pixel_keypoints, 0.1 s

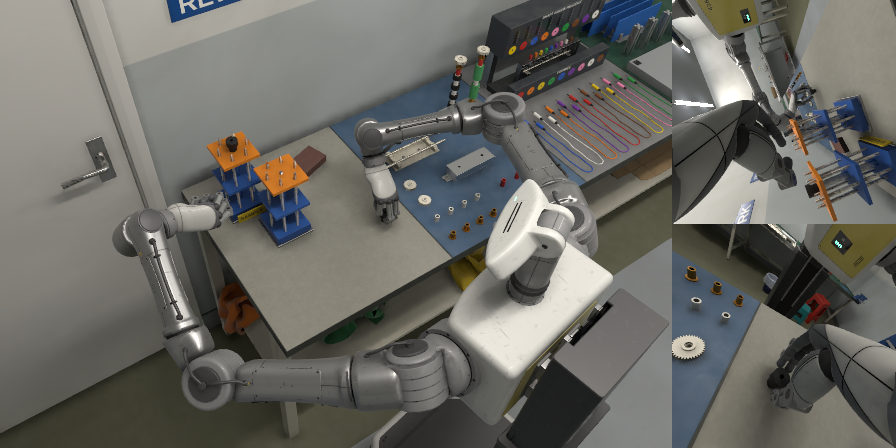R 138 -36 1732, -1 63 78, 35 73 -59, 35, tips 14 25 134, 26 76 135, 7 77 135, -11 44 72. L -287 -55 1456, 11 -51 85, -99 -10 7, 8, tips 17 -33 122, 18 -69 124, 7 -46 80, -11 -43 71. Base. Camera 1362, 1 -63 -78

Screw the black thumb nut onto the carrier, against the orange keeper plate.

R551436500545472497551487503t501508501i500492500m500492500r499500500 L363503500373463500383464500t500500500i500500500m500500500r500500500 B500500500
